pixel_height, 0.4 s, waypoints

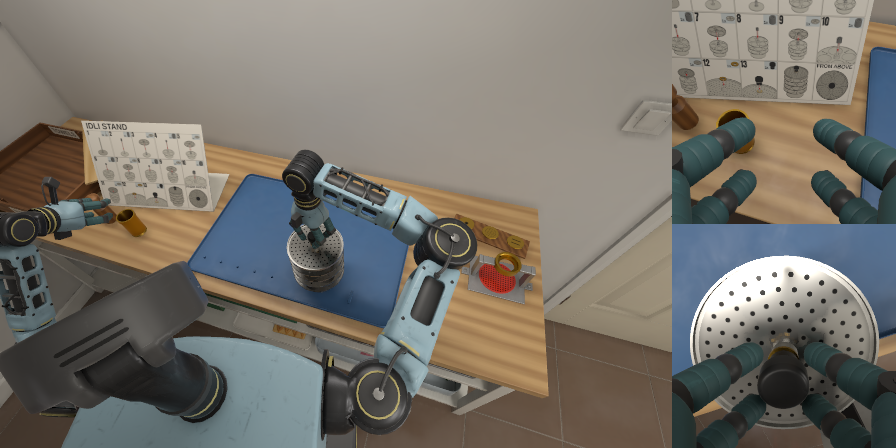R -82 671 466, 0 100 0, 78 0 -62, 23, tips 19 -20 131, 19 20 131, -19 20 131, -19 -20 131. L -641 621 531, 4 64 76, 100 0 -6, 34, tips 19 25 131, 19 -25 131, -19 -26 131, -19 26 131. Base. Camera 892, -3 80 60, 100 4 0

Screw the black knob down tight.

R313234222500500500489t500506500i500495500m500493500r500505500 L096208272500500500501t500500500i500500500m500500500r500501500 B500500500
